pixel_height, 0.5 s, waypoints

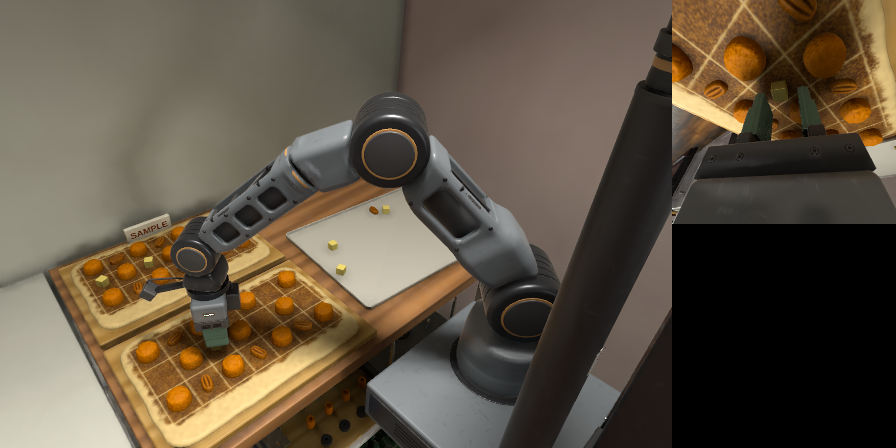R -205 608 563, 0 100 1, -19 -1 98, 34. Base. Camera 670, 1 56 83, 100 -1 0

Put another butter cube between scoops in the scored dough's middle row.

R285268079500507499500 B500500500
